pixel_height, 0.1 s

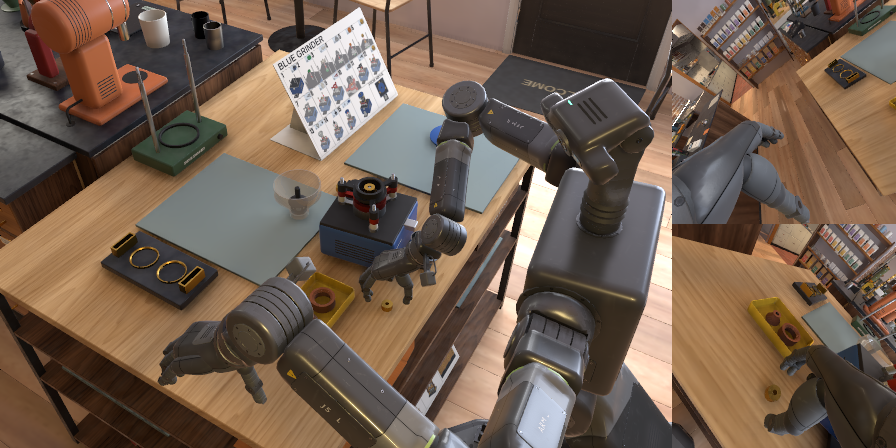R 89 1104 955, 0 100 1, -98 0 21, 67, tips 15 6 125, 24 88 126, 6 88 126, -10 41 66, -21 39 59. L -169 733 496, 0 100 0, 90 0 -44, 96, tips 15 12 123, 21 -106 124, 4 -106 125, -13 -107 122, -28 -104 102. Base. Camera 1142, -2 68 73, 100 2 0

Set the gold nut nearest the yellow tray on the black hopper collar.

R387301019500500500480t500511500i500491500m500488500r500500500l499500500 L220378409 B500500500
